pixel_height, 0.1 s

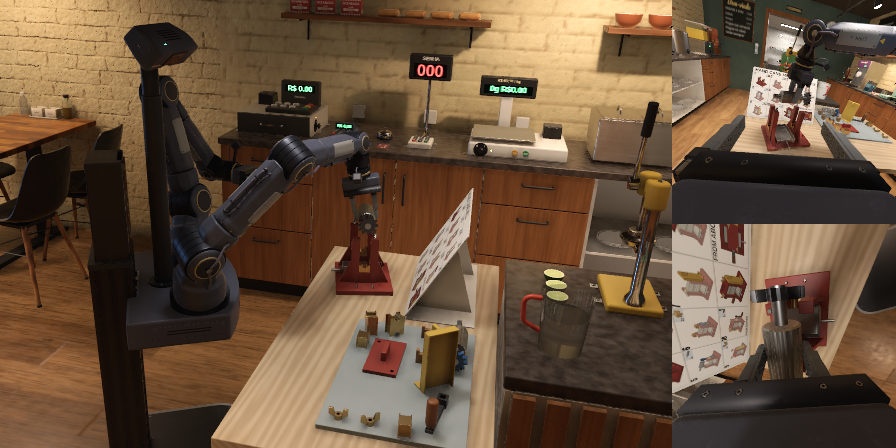R 110 674 1819, 19 98 0, -98 19 -1, 49. L -181 621 1967, 94 7 -33, -33 -11 -94, 110. Base. Camera 886, 1 36 93, 100 -3 0

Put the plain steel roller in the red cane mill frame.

R364215206500500500490 L272180266500500500500 B500500500
